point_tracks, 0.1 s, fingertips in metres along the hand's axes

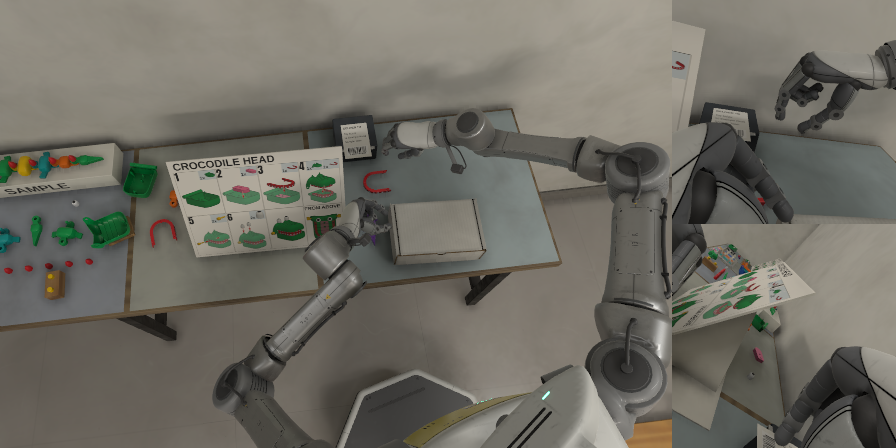R 150 -185 1214, -28 19 94, -95 -22 -23, 15, tips 15 27 134, 17 68 135, 7 47 80, -10 44 71. L 121 -13 1148, 76 11 63, 19 90 -39, 10, tips 15 -32 134, 17 -68 135, 7 -47 80, -11 -44 71. Base. Camera 1209, -2 -39 -92
0: (412.0, 135.8, 1.101)
1: (398.2, 154.3, 1.218)
2: (386.1, 151.0, 1.209)
3 thumb: (0.015, 0.027, 0.134)
4 index: (0.017, 0.068, 0.135)
5 middle: (0.007, 0.047, 0.080)
6 ring: (-0.010, 0.044, 0.071)
10: (347.8, 211.5, 1.072)
11: (385.3, 223.0, 1.142)
12: (382.5, 212.3, 1.154)
13 thumb: (0.015, -0.032, 0.134)
14 index: (0.017, -0.068, 0.135)
15 middle: (0.007, -0.047, 0.080)
16 ring: (-0.011, -0.044, 0.071)
base: (0.000, 0.000, 0.000)

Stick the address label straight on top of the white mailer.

0: (409.9, 143.6, 1.106)
1: (396.4, 154.2, 1.225)
2: (384.9, 153.6, 1.217)
3 thumb: (0.015, 0.030, 0.135)
4 index: (0.016, 0.069, 0.136)
5 middle: (0.007, 0.047, 0.081)
6 ring: (-0.010, 0.044, 0.072)
10: (348.0, 211.5, 1.072)
11: (385.4, 222.9, 1.143)
12: (382.6, 212.5, 1.154)
13 thumb: (0.015, -0.031, 0.134)
14 index: (0.017, -0.068, 0.136)
15 middle: (0.007, -0.047, 0.081)
16 ring: (-0.011, -0.043, 0.071)
